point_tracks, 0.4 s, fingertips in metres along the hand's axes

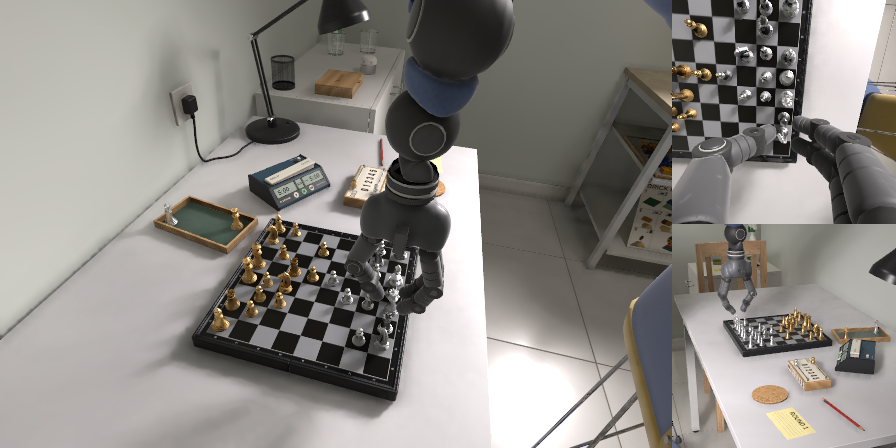R 82 101 568, -3 78 62, 96 19 -19, 20, tips 0 -22 176, 15 20 179, -15 20 178. Camera 532, 4 -79 -62
0: (402.1, 228.9, 0.493)
1: (377.5, 288.9, 0.572)
2: (404.2, 294.8, 0.564)
3 thumb: (0.000, -0.022, 0.176)
4 index: (0.015, 0.020, 0.179)
5 middle: (-0.015, 0.020, 0.178)

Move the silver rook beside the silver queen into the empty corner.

0: (401.7, 233.2, 0.489)
1: (376.6, 293.1, 0.567)
2: (403.6, 299.7, 0.559)
